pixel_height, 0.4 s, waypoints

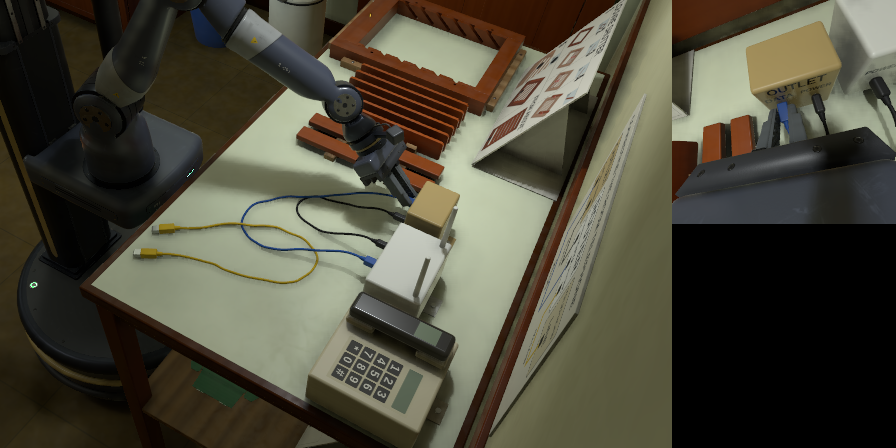R 226 871 844, 64 69 -34, -47 0 -89, 14. Base. Camera 923, 8 75 66, 99 -10 0

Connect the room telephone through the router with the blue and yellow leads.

R406195052500500500518 B500500500
